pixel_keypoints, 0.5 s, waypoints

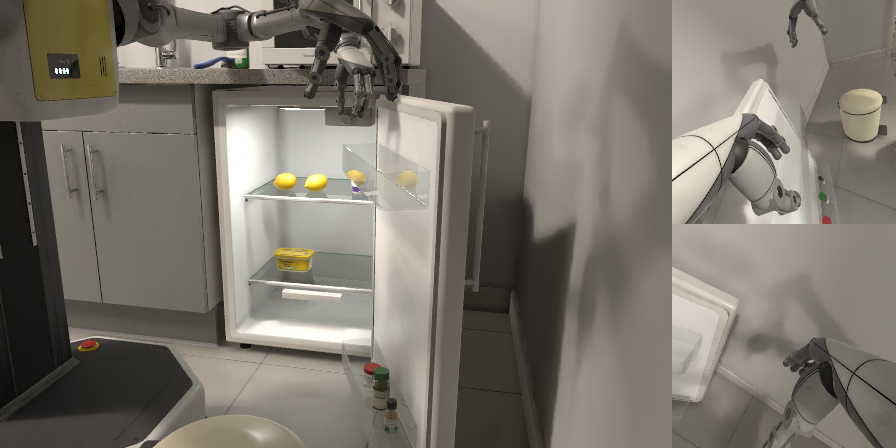R 22 -201 849, 0 96 26, 97 6 -22, 104, tips 9 -10 133, 25 112 135, 7 113 135, -11 113 131. L 30 -264 1304, -12 97 21, -56 -24 80, 55, tips 13 -15 134, 25 -86 135, 7 -86 135, -10 -43 71. Camera 909, 0 -96 -26

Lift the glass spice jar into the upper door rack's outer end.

R484177475444306477525307476 L513220387501293429510315423t500500500i500500500m500499500r500500500
